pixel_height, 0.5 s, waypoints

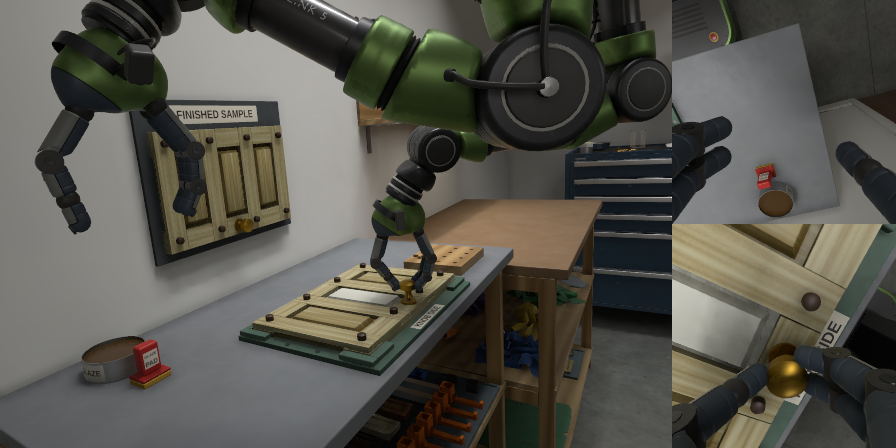R 100 262 764, 6 100 -1, 100 -6 -5, 20, tips 0 -19 145, 12 16 146, -12 20 147. L -191 48 413, 0 100 0, -82 0 -58, 74, tips 0 46 146, 12 -45 147, -12 -45 146. Base. Camera 320, -2 19 98, 100 9 0

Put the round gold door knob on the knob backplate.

R405283053500508500485t500522490i500488495m500474487 L134205272500502500501t500500500i500500500m500500501 B500500500
